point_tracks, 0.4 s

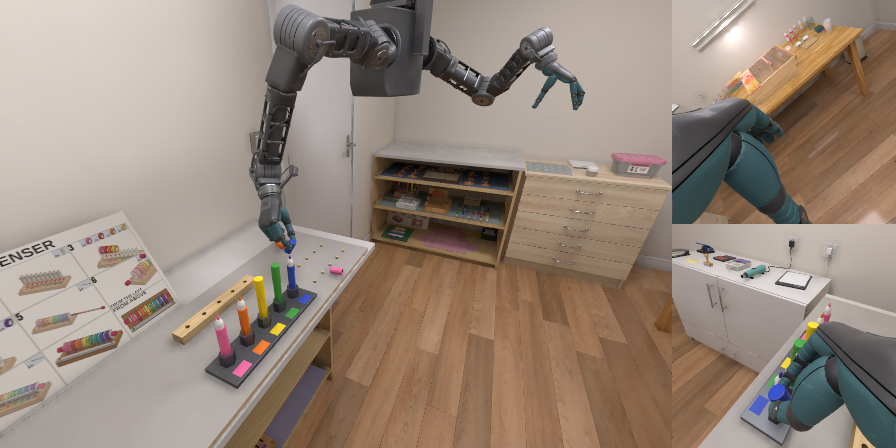R -125 50 826, 46 85 27, -25 42 -87, 7, tips 15 30 124, 16 60 125, 7 45 63, -10 44 55. L 757 -408 1044, 1 90 43, -81 -24 53, 96, tips 15 12 123, 21 -106 124, 4 -106 125, -13 -107 122. Base. Camera 570, -1 -90 -43
0: (266.4, 203.6, 0.793)
1: (291.2, 239.2, 0.838)
2: (287.4, 243.9, 0.814)
3: (0.015, 0.030, 0.124)
4: (0.016, 0.060, 0.125)
5: (0.007, 0.045, 0.063)
6: (-0.010, 0.044, 0.055)
10: (565.2, 65.5, 0.992)
11: (534.7, 104.0, 1.075)
12: (574.9, 105.3, 1.013)
13: (0.015, 0.012, 0.123)
14: (0.021, -0.106, 0.124)
15: (0.004, -0.106, 0.125)
16: (-0.013, -0.107, 0.122)
base: (0.000, 0.000, 0.000)

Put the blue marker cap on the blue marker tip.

0: (257.8, 198.9, 0.800)
1: (288.6, 232.0, 0.792)
2: (283.3, 235.0, 0.778)
3: (0.018, 0.059, 0.112)
4: (0.021, 0.032, 0.112)
6: (-0.010, 0.043, 0.056)
10: (565.2, 65.4, 0.992)
11: (534.7, 104.0, 1.075)
12: (575.0, 105.2, 1.013)
